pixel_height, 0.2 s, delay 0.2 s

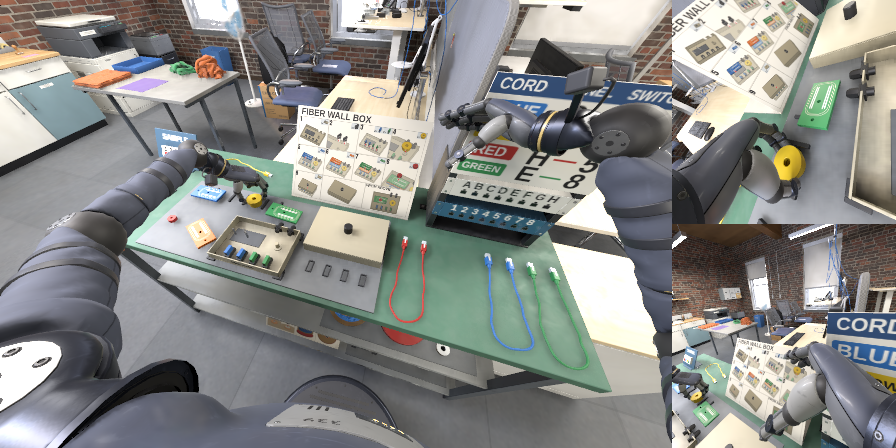R 225 229 422, -71 65 27, 9 -30 95, 96, tips 15 -12 123, 21 106 124, 4 106 125, -13 107 122, -28 104 102. L -283 528 574, 0 100 0, -88 0 -47, 46, tips 15 -15 124, 24 -76 125, 6 -75 125, -10 -40 65, -21 -39 59. Base. Camera 562, 0 76 65, 100 0 0

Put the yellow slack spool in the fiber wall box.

R447138333 L252195048500500500483t502469493i499515497m500514496r500500496l501500496 B500500500
